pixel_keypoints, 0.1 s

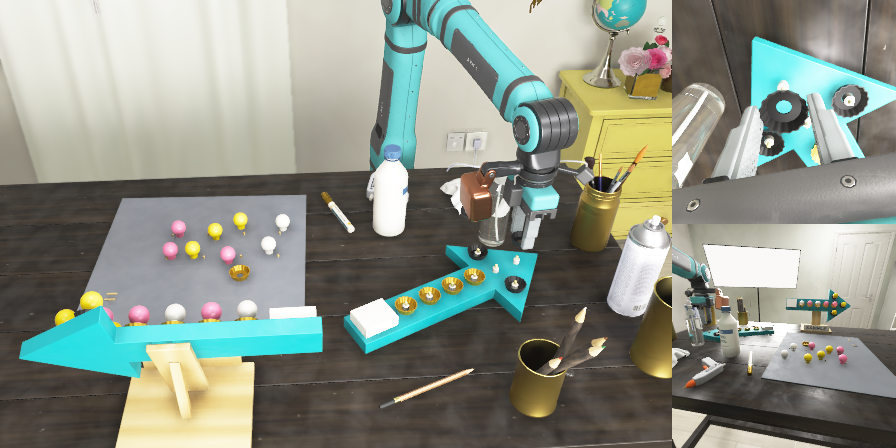R 341 19 1207, 1 80 60, 17 59 -79, 38. Camera 834, 0 -80 -60

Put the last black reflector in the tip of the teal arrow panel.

R695434501679503500690529503
